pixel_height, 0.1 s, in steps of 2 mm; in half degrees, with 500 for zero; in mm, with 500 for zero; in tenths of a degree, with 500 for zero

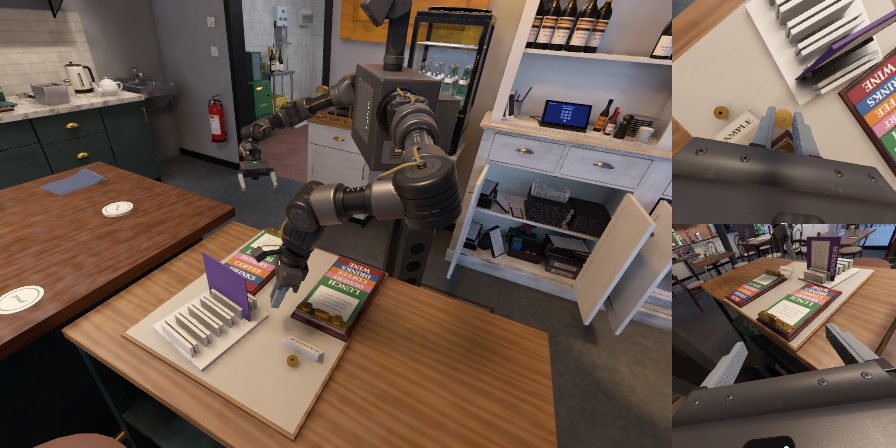R -258 542 1128, 35 35 -87, -92 -4 -39, 110. L -114 582 582, -33 94 -8, -22 1 98, 24. Base. Camera 1546, 3 52 85, 100 -6 0

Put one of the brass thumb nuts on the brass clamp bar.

R259185502 L276280484501513499476 B500500500
